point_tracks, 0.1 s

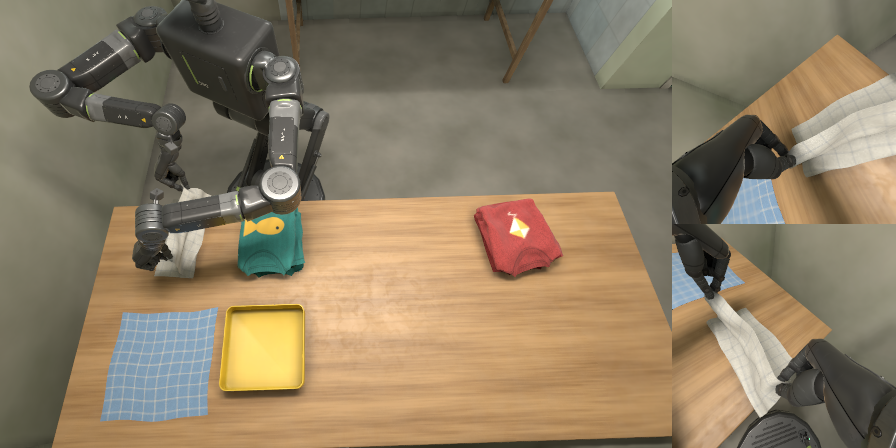R -475 -112 1124, 35 58 74, -87 49 2, 0, tips 12 39 125, 17 51 125, 6 45 63, -10 43 56, -22 42 51. L -478 95 1018, 24 44 87, 96 -23 -15, 0, tips 20 -43 125, 17 -52 126, 6 -45 63, -10 -43 56, -22 -42 51. Base. Camera 1074, -1 -42 -91
0: (155.2, 159.6, 1.036)
1: (185.5, 185.4, 1.124)
2: (179.9, 188.6, 1.124)
3: (0.012, 0.039, 0.125)
4: (0.017, 0.051, 0.125)
5: (0.006, 0.045, 0.063)
6: (-0.010, 0.043, 0.056)
7: (-0.022, 0.042, 0.051)
10: (135.1, 239.6, 0.914)
11: (168.8, 255.9, 1.016)
12: (162.4, 257.5, 1.019)
13: (0.020, -0.043, 0.125)
14: (0.017, -0.052, 0.126)
15: (0.006, -0.045, 0.063)
16: (-0.010, -0.043, 0.056)
17: (-0.022, -0.042, 0.051)
base: (0.000, 0.000, 0.000)

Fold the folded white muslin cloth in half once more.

0: (164.7, 155.4, 1.028)
1: (192.0, 183.6, 1.115)
2: (186.1, 186.6, 1.114)
3: (0.018, 0.062, 0.115)
4: (0.021, 0.030, 0.116)
6: (-0.011, 0.042, 0.056)
7: (-0.021, 0.042, 0.051)
10: (147.2, 237.3, 0.904)
11: (177.1, 254.7, 1.008)
12: (170.3, 256.1, 1.010)
13: (0.018, -0.064, 0.115)
14: (0.021, -0.030, 0.116)
17: (-0.021, -0.041, 0.051)
base: (0.000, 0.000, -0.001)
